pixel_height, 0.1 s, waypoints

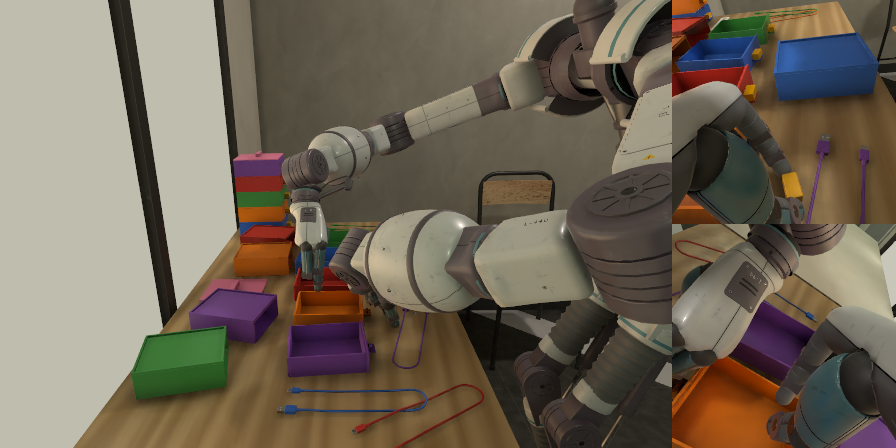R -53 412 890, 2 100 1, -2 1 -100, 2, tips 22 42 153, 24 75 155, 8 54 93. L 101 486 863, 38 92 13, 29 2 -96, 14, tips 22 -33 153, 24 -79 155, 9 -56 78. Base. Camera 509, -1 31 95, 100 3 0

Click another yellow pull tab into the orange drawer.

R316278097500500500501t500500500i500500500m500500500 L387313022499500501502t500502500i500498499m500501501 B499500500
